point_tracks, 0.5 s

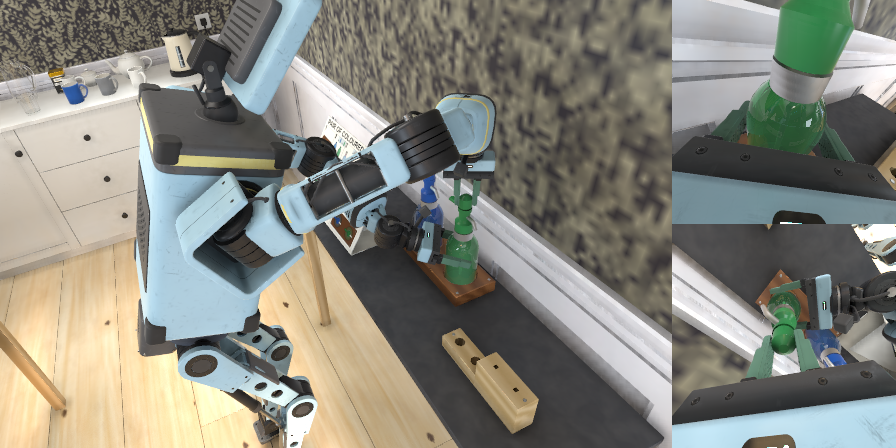R 312 -59 1112, 11 79 61, -97 -4 22, 29. L 340 72 1209, 97 24 -7, -21 63 -75, 84. Base. Camera 941, -11 -79 -61
0: (468.0, 154.7, 1.039)
1: (475.4, 198.6, 1.106)
2: (454.3, 198.1, 1.117)
10: (419.9, 239.4, 1.217)
11: (464.9, 264.3, 1.170)
12: (464.8, 237.6, 1.248)
base: (0.000, 0.000, 0.000)

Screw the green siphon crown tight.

0: (468.1, 154.4, 1.039)
1: (478.8, 198.2, 1.105)
2: (451.2, 197.9, 1.118)
10: (419.8, 239.7, 1.216)
11: (464.8, 263.3, 1.172)
12: (464.8, 239.2, 1.243)
